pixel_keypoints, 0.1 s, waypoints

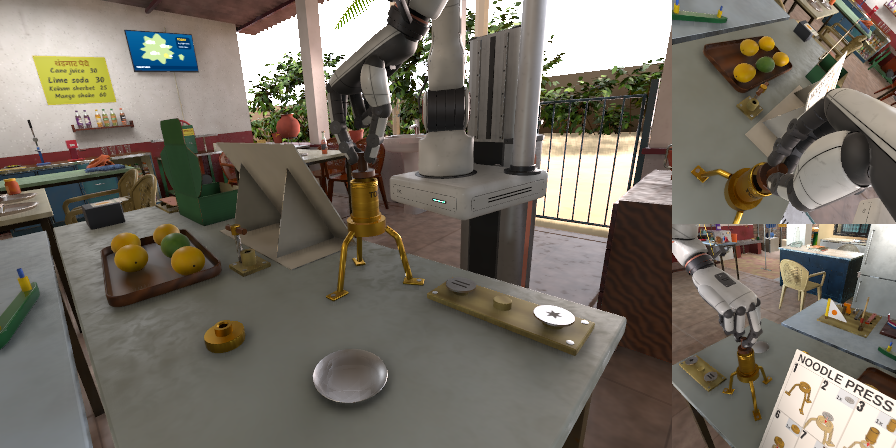R 46 -126 604, 8 95 31, -80 -12 59, 8, tips 21 51 177, 34 79 178, 9 82 178, -14 61 79, -31 60 72. Base. Camera 1115, -9 -95 -30

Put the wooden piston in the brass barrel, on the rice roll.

R520290507531399509520399501t500508498i499496499m500495498r499500500l501499501 B500500500
